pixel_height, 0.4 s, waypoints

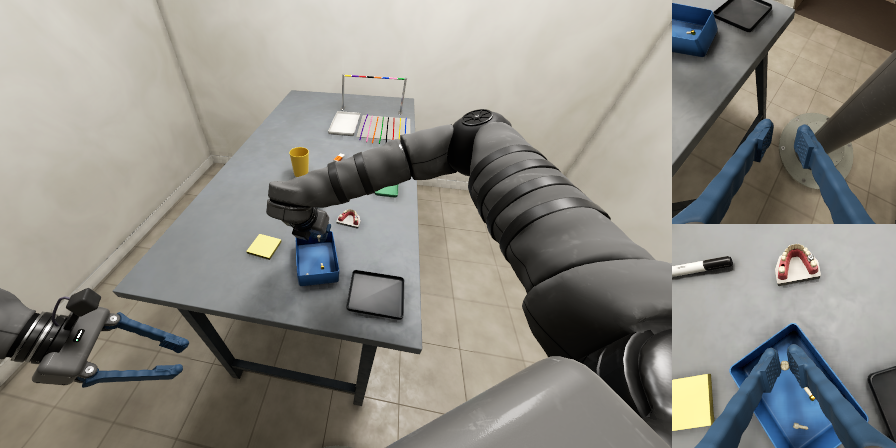R -47 549 525, 17 87 47, 94 0 -34, 9. L -280 497 180, 71 69 10, 13 0 -99, 26. Camera 630, 0 70 72, 100 0 0

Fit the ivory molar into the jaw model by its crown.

R339203086500527500499 L173357133
